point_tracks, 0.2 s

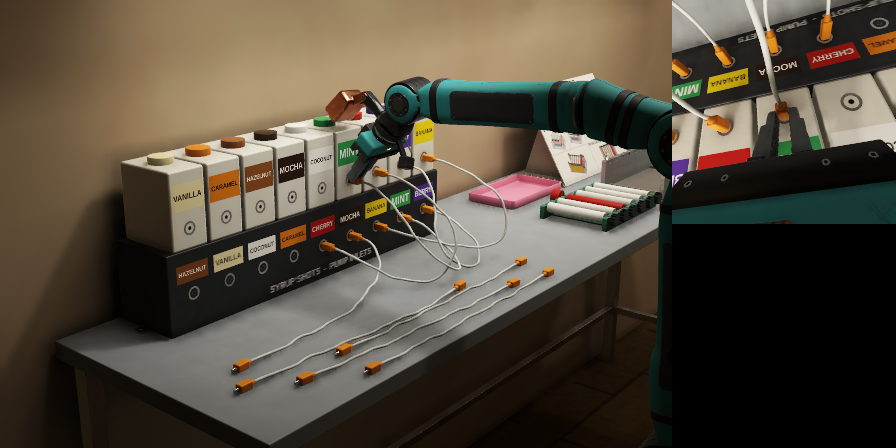R 44 -106 1965, -47 61 64, -66 24 -71, 15. Camera 700, -2 -95 -30
0: (383.9, 134.9, 1.889)
1: (360.9, 171.5, 1.977)
2: (350.3, 174.7, 1.953)

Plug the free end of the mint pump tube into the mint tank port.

0: (381.2, 136.0, 1.894)
1: (356.5, 171.7, 1.981)
2: (348.0, 174.3, 1.962)
